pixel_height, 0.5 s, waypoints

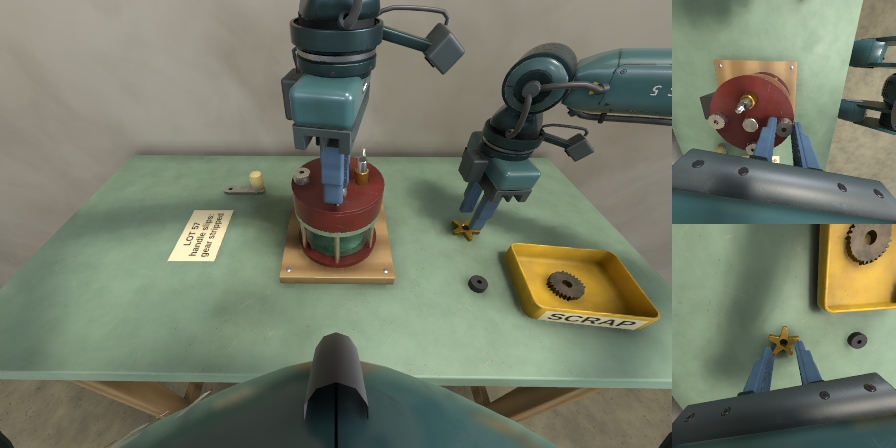R 227 315 330, 0 100 0, 4 0 -100, 31. L 1 191 249, 0 100 0, -22 0 -98, 22. Base. Head 0 46. Camera 357, 0 72 70, 100 0 0

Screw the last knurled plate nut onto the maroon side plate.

R472213043500501500500 L336188159500499500478 B500500500 E500500
